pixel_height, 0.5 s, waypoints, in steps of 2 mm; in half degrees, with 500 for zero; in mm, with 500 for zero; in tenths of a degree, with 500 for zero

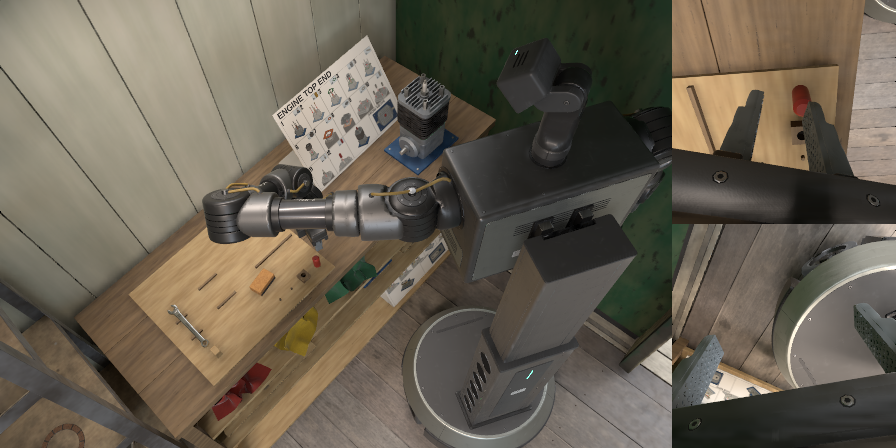R 612 1794 805, 0 100 0, 2 0 -100, 110. L -187 1385 788, 0 100 1, 48 0 -88, 34. Base. Camera 2332, -8 85 52, 100 9 0

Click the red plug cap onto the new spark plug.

R566284269500500500500 L312251467500501500500 B500500500
